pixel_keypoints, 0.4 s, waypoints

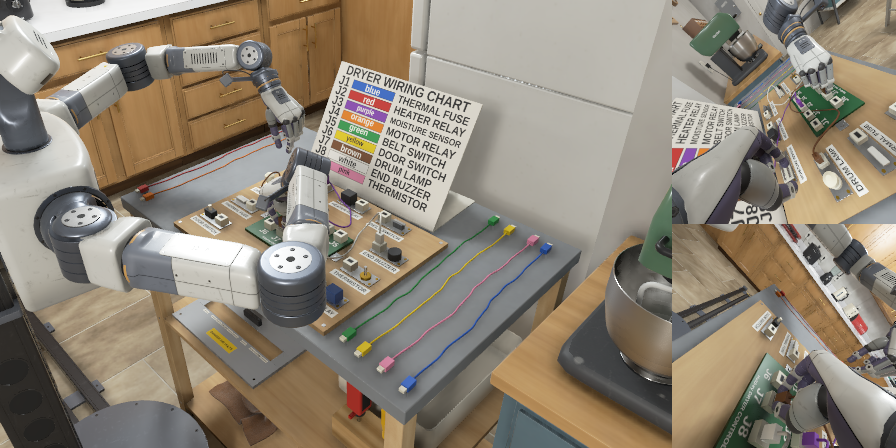R -121 -5 1295, 8 71 70, -70 -46 55, 2, tips 15 34 124, 16 58 125, 7 45 63, -10 43 56, -22 41 51. L -128 -192 1447, 1 82 57, -70 -40 59, 10, tips 15 -29 125, 15 -65 125, 6 -44 74, -10 -41 66, -21 -39 59. Base. Camera 789, -2 -82 -57

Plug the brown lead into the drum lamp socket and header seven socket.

R439442506448505508443500505t503531485i507468483m500500501r500500500l500499502 L445313502443379503452386500t501499499i501501500m500500499r500500500l500500499 B500499500
